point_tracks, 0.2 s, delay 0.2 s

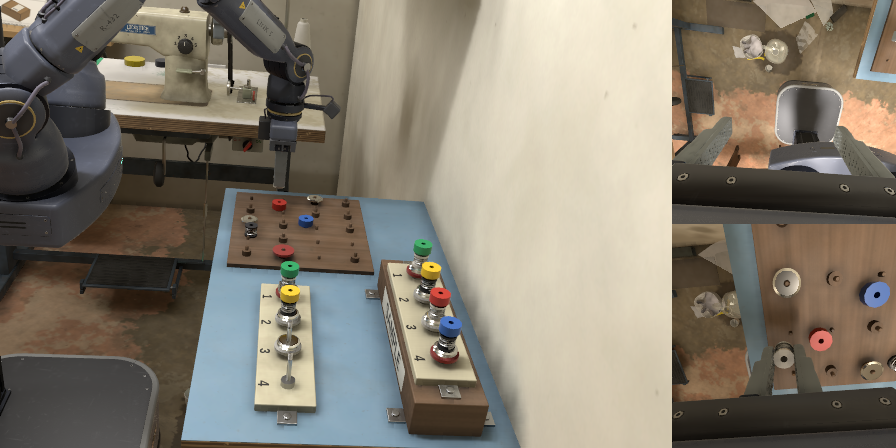R -107 -89 1342, -11 88 45, 6 46 -88, 20. L -235 -403 1441, -11 88 46, 9 47 -88, 110. Base. Camera 1451, 11 -88 -46
0: (283.2, 115.4, 1.288)
1: (278.6, 171.6, 1.360)
2: (278.5, 180.2, 1.324)
10: (221.7, -37.3, 1.386)
11: (217.7, 32.1, 1.384)
12: (221.4, 18.0, 1.499)
base: (0.000, 0.000, 0.000)

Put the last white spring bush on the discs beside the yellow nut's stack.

0: (286.7, 98.8, 1.213)
1: (281.5, 159.9, 1.282)
2: (281.4, 167.3, 1.252)
10: (221.6, -37.3, 1.386)
11: (217.7, 32.1, 1.384)
12: (221.4, 18.0, 1.499)
